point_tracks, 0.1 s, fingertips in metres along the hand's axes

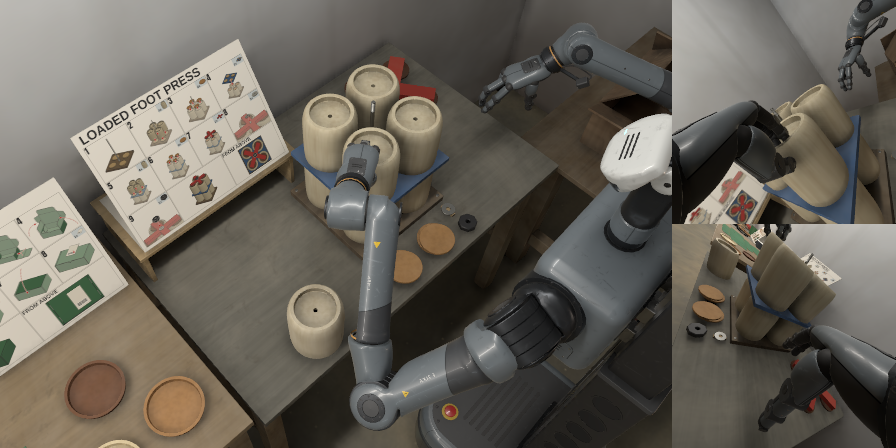R 418 -290 1602, -17 54 82, -98 2 -22, 96, tips 17 -13 122, 29 107 123, 6 107 124, -13 40 66. L 67 -112 1353, 9 8 99, -14 99 -6, 20, tips 16 -28 123, 25 -64 125, 6 -65 124, -14 -42 56. Base. Camera 1399, 0 -53 -84
0: (526.1, 68.4, 1.503)
1: (527.3, 104.9, 1.614)
2: (483.9, 104.0, 1.589)
3 thumb: (0.017, -0.013, 0.122)
4 index: (0.029, 0.107, 0.123)
5 middle: (0.006, 0.107, 0.124)
6 ring: (-0.013, 0.040, 0.066)
10: (364.7, 158.6, 1.234)
11: (366.0, 178.1, 1.352)
12: (368.6, 159.3, 1.354)
13 thumb: (0.016, -0.028, 0.123)
14 index: (0.025, -0.064, 0.125)
15 middle: (0.006, -0.065, 0.124)
16 ring: (-0.014, -0.042, 0.056)
base: (0.000, 0.000, 0.000)

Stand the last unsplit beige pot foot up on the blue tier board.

0: (525.6, 69.9, 1.503)
1: (526.9, 106.3, 1.615)
2: (483.5, 105.6, 1.589)
3 thumb: (0.017, -0.011, 0.123)
4 index: (0.029, 0.105, 0.124)
5 middle: (0.006, 0.105, 0.124)
10: (364.8, 157.4, 1.231)
11: (366.0, 177.1, 1.349)
12: (368.7, 158.1, 1.351)
13 thumb: (0.016, -0.029, 0.123)
15 middle: (0.006, -0.066, 0.124)
16 ring: (-0.013, -0.042, 0.057)
